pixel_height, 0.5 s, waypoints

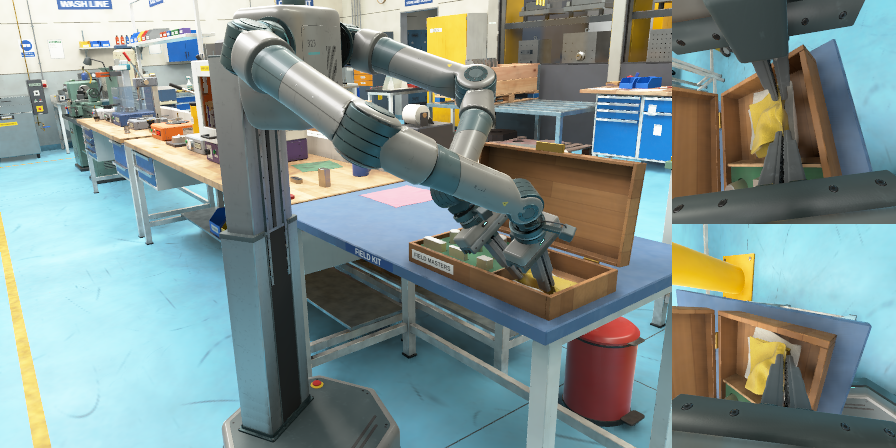R 440 514 1137, 38 85 37, -72 52 -45, 4. L 400 515 1209, 61 79 -5, -72 53 -45, 2. Base. Camera 566, -2 30 96, 100 5 0

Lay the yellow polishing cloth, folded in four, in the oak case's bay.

R544281055500500500512 L516271053500500500514
